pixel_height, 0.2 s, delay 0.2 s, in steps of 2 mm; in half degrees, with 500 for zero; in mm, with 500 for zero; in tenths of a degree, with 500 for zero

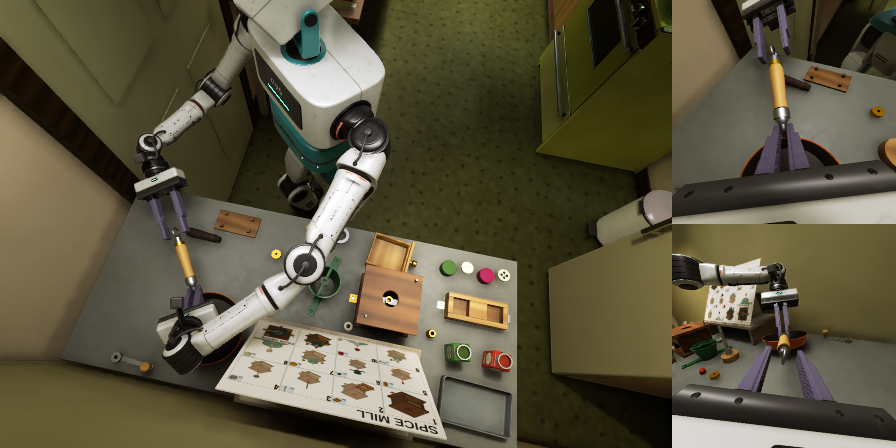R -395 912 333, 36 22 -91, -92 26 -30, 46. L -334 953 177, -25 74 62, 93 0 37, 11. Base. Camera 1866, 5 93 37, 100 -5 0

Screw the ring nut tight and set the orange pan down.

R175231478500500500460 L194291458501500500489 B500500500
